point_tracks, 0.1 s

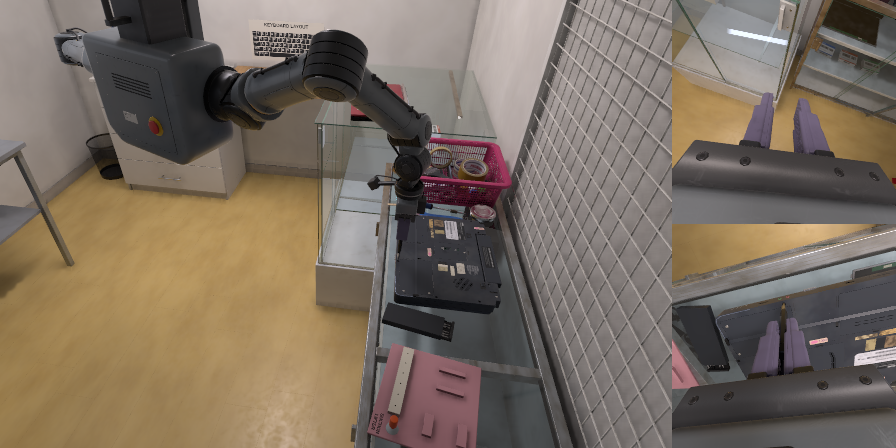R 172 24 1096, -2 79 61, 19 -59 78, 9. L -395 -495 1623, 73 52 44, 4 60 -80, 26. Base. Camera 1758, 2 -80 -60
0: (407.0, 193.7, 1.023)
1: (401.0, 235.8, 1.085)
2: (401.7, 229.0, 1.107)
10: (205.2, 73.3, 1.570)
11: (231.3, 96.7, 1.604)
12: (233.1, 92.3, 1.641)
base: (0.000, 0.000, 0.000)

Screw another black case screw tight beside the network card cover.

0: (407.7, 193.1, 1.021)
1: (403.1, 234.3, 1.086)
2: (400.7, 229.4, 1.102)
10: (205.4, 73.4, 1.570)
11: (231.5, 96.7, 1.604)
12: (233.3, 92.3, 1.641)
